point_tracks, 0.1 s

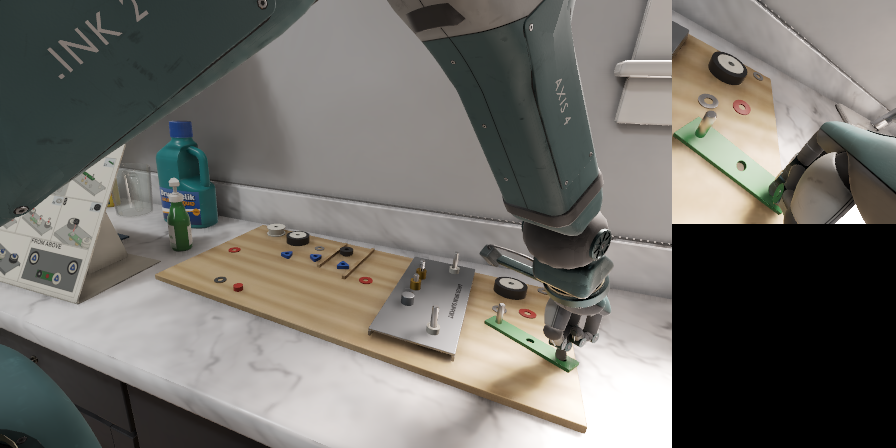R 324 184 509, -3 94 33, 88 -13 46, 0, tips 21 44 80, 17 46 124, 6 44 75. Base. Camera 362, 3 -94 -34
0: (585.1, 277.1, 0.469)
1: (558.5, 354.3, 0.505)
2: (566.7, 350.1, 0.514)
3: (0.021, 0.044, 0.080)
4: (0.017, 0.046, 0.124)
5: (0.006, 0.044, 0.075)
base: (0.000, 0.000, 0.000)

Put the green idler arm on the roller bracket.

0: (579.7, 269.9, 0.494)
1: (554.9, 343.9, 0.530)
2: (562.4, 339.8, 0.539)
4: (0.016, 0.054, 0.126)
5: (0.006, 0.043, 0.075)
